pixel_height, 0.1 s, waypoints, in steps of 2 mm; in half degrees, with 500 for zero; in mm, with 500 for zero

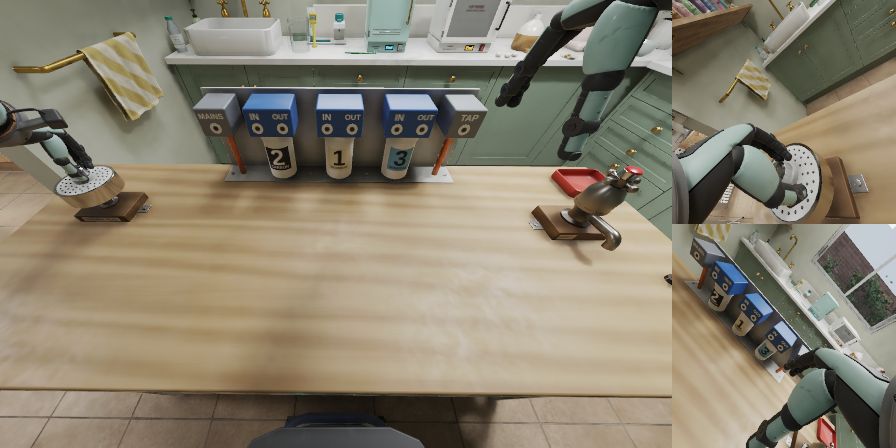R 183 95 207, 0 100 0, 0 0 100, 81, tips 13 -10 103, 18 89 104, 3 90 105. L -492 269 362, 0 100 0, 50 0 -86, 36, tips 13 -15 104, 17 -59 105, 4 -66 105. Camera 1222, 0 77 64, 100 0 0

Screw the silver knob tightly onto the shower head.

R534117563500501500500 L082168476500500500497t500500500i500496500m500509498
